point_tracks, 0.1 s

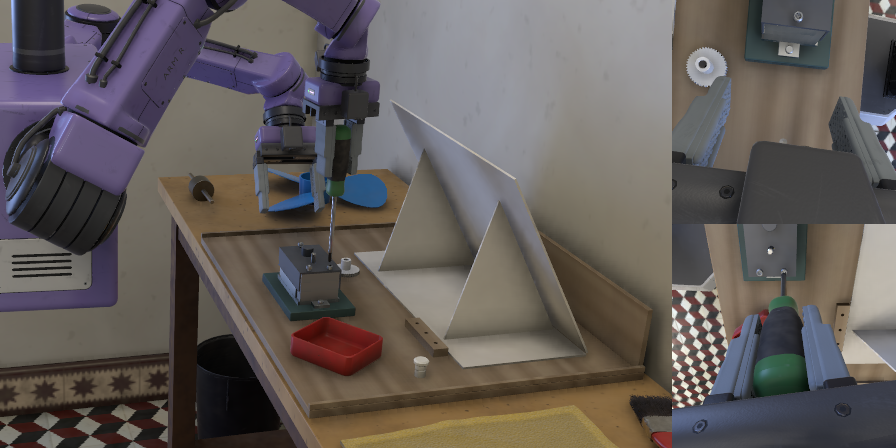R 2 -82 1509, -7 94 33, 87 -11 48, 30. L -70 -32 1701, 9 97 -24, -96 2 -27, 78. Base. Camera 1486, 7 -94 -34
0: (342.0, 80.2, 1.469)
1: (320.6, 165.8, 1.498)
2: (351.3, 162.9, 1.521)
10: (284.8, 131.0, 1.730)
11: (260.2, 203.2, 1.687)
12: (320.9, 202.1, 1.714)
base: (0.000, 0.000, 0.000)

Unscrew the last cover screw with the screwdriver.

0: (341.8, 80.5, 1.470)
1: (329.9, 165.4, 1.504)
2: (342.3, 164.2, 1.514)
10: (284.6, 131.0, 1.730)
11: (260.0, 203.2, 1.688)
12: (320.7, 202.2, 1.714)
